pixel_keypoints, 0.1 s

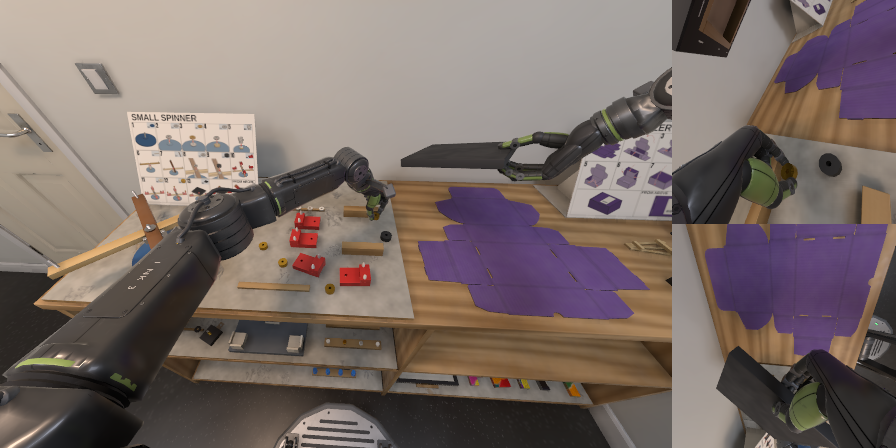R 366 -152 488, -72 -26 64, 19 82 54, 13, tips 14 31 124, 17 59 125, 4 58 125, -12 56 120, -27 60 109. L 120 -30 678, 0 72 69, -74 46 -48, 8, tips 15 -31 124, 15 -63 125, 7 -45 63, -10 -42 56, -22 -41 51. Base. Head 3 44. Camera 514, 0 -72 -69

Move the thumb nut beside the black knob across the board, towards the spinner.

R744400500666387506665402492t503536483i503476489m501491496r500497499l500500500 L535422468528478475532474469t502486496i502515495m500500500r500499500l501501500 B500500500
